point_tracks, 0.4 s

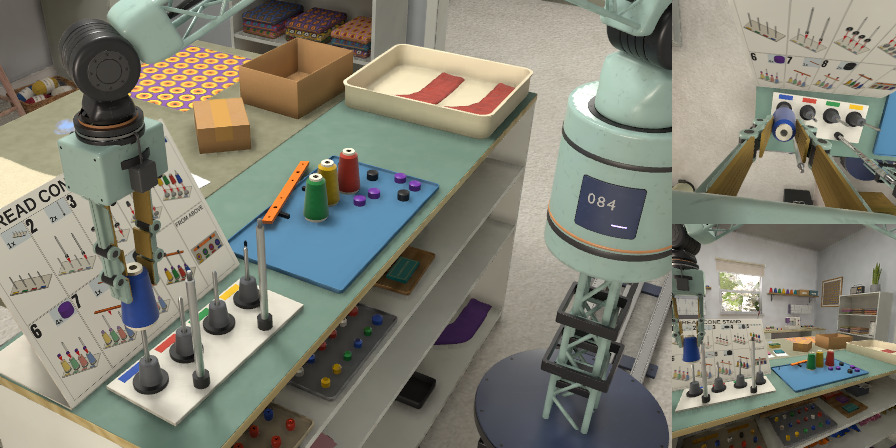R -300 78 1180, -1 84 54, 54 -45 71, 43. Base. Camera 931, 1 -84 -54
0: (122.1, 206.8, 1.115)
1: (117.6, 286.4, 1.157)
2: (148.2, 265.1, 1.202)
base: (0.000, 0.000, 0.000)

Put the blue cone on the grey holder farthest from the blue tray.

0: (127.7, 240.1, 1.146)
1: (123.9, 315.9, 1.190)
2: (151.9, 295.2, 1.232)
